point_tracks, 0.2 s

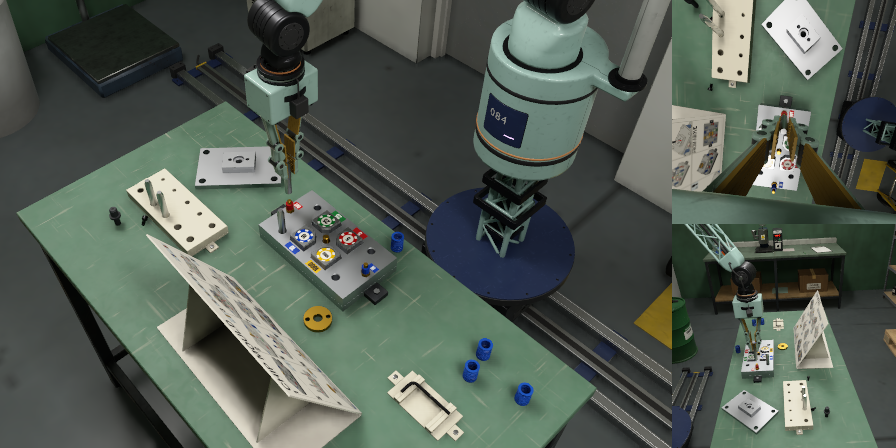R -106 -127 1465, -1 66 75, 74 -49 45, 15. Base. Camera 1198, -1 -66 -75
0: (282.9, 120.1, 1.375)
1: (279.0, 167.4, 1.457)
2: (291.6, 160.0, 1.473)
base: (0.000, 0.000, 0.000)

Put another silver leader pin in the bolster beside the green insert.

0: (304.0, 125.4, 1.391)
1: (302.8, 170.2, 1.477)
2: (309.9, 165.8, 1.486)
